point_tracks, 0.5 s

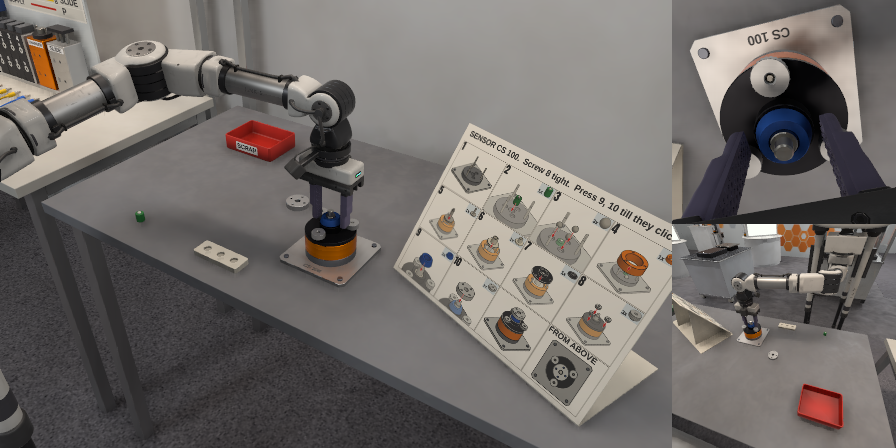R -9 -16 1085, -1 82 57, -84 -31 45, 52. Base. Camera 693, 0 -82 -57
0: (330.1, 158.1, 1.017)
1: (346.2, 220.7, 1.069)
2: (314.3, 208.9, 1.101)
base: (0.000, 0.000, 0.000)

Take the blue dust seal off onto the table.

0: (330.3, 158.4, 1.018)
1: (337.3, 217.6, 1.079)
2: (323.2, 212.4, 1.093)
